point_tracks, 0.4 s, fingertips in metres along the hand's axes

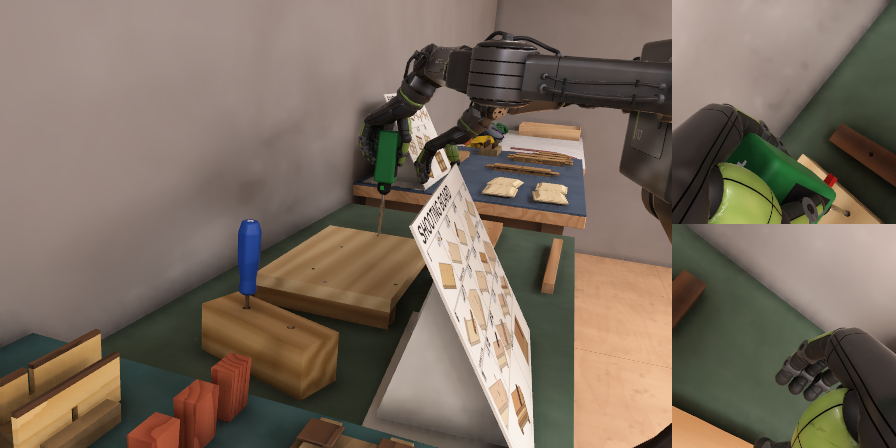R 244 -107 1460, -7 96 27, -91 -17 37, 47, tips 15 15 124, 21 78 125, 4 78 125, -12 78 122, -28 80 109. L 106 -136 1256, -6 96 27, 74 23 -63, 32, tips 29 -24 123, 18 -73 126, 4 -68 124, -12 -63 120, -28 -66 109. Base. Camera 408, 7 -96 -26
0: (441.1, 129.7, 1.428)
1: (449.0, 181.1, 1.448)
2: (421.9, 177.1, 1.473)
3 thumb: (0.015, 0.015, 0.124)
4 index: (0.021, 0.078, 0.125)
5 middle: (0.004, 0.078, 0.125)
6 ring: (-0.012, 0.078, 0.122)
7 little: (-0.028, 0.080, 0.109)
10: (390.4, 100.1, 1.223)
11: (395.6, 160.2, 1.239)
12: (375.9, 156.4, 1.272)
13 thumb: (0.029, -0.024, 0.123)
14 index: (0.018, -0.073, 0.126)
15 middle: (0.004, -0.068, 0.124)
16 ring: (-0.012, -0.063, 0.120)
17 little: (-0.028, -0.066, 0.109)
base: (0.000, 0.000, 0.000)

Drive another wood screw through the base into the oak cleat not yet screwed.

0: (440.6, 129.9, 1.428)
1: (448.6, 181.2, 1.448)
2: (421.5, 177.3, 1.473)
10: (389.6, 109.3, 1.226)
11: (392.6, 168.6, 1.245)
12: (379.0, 166.1, 1.269)
13 thumb: (0.022, -0.070, 0.101)
14 index: (0.020, -0.042, 0.116)
15 middle: (0.005, -0.056, 0.120)
16 ring: (-0.012, -0.060, 0.120)
